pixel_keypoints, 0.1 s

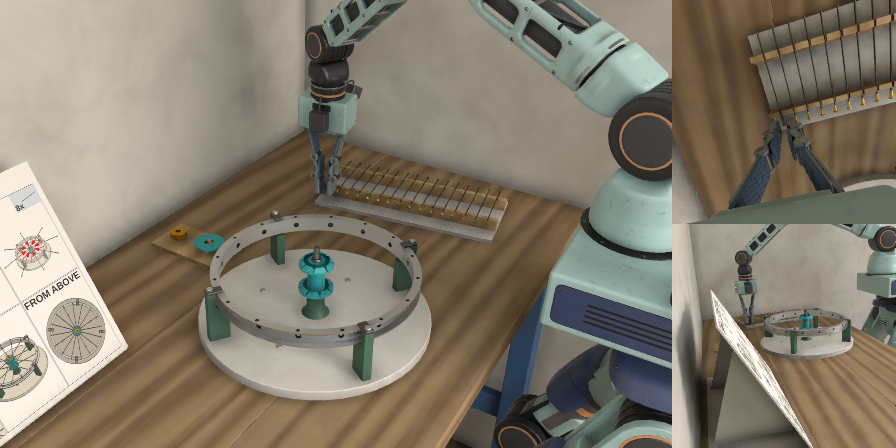R -20 -79 1507, -3 86 52, 93 22 -30, 12. Base. Camera 752, 3 -86 -51

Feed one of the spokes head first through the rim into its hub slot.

R490353500483436499493439501
